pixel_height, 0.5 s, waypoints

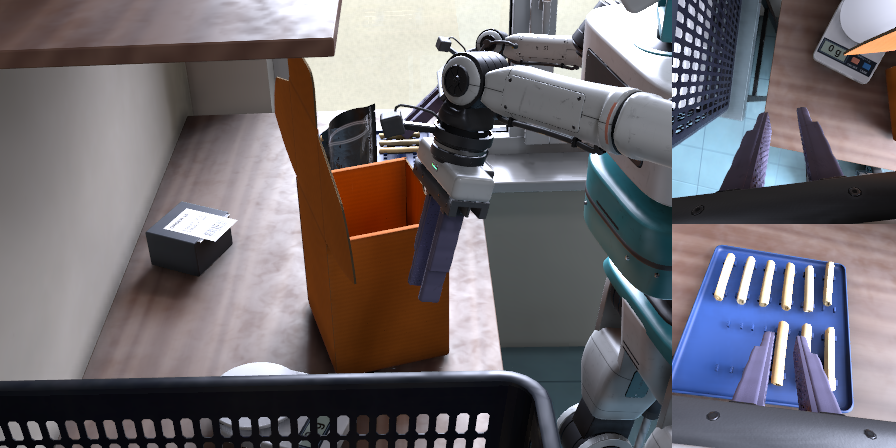R 90 981 1905, -71 71 3, 4 0 100, 23. L 63 713 973, -25 96 -15, -25 9 96, 30. Base. Camera 1045, -3 54 84, 100 6 0

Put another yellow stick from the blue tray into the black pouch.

R406143026500500500500 L424282332
